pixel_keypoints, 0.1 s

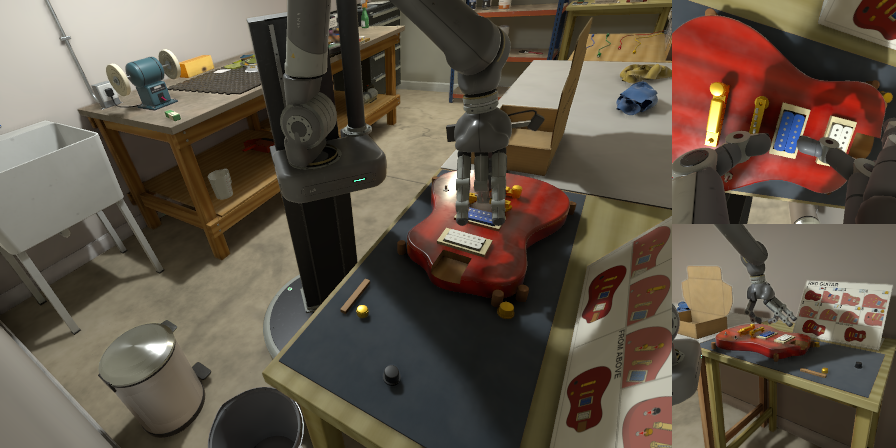R 309 -62 763, 24 86 45, -40 51 -76, 30, tips 0 -28 158, 30 124 157, 0 26 160, -30 124 157. Base. Camera 1386, -11 -81 -58

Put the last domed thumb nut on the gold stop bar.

R626383474635459474629478469t500500500i500501499m500501500r500501500
